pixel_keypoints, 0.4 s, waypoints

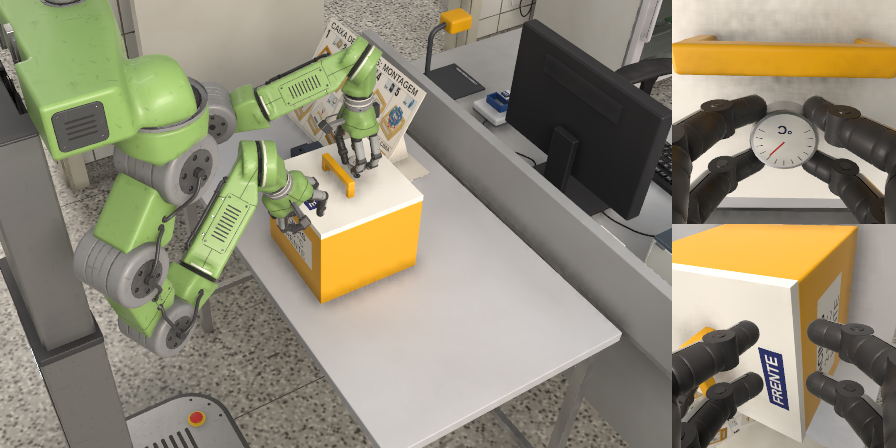R -60 -24 1614, 30 31 90, -79 61 5, 28, tips 18 -22 147, 18 22 146, -18 22 146, -18 -22 147. L 45 -134 1757, 0 72 69, -49 -60 63, 20, tips 19 18 146, 18 -18 146, -18 -19 146, -18 19 146. Base. Camera 1355, 1 -73 -68

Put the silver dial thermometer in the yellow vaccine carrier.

R448448500479468500458493500t500500500i500500500m500500500r500500500 L520355511516416508523425514t500498500i500505498m500505499r500495499 B501500500
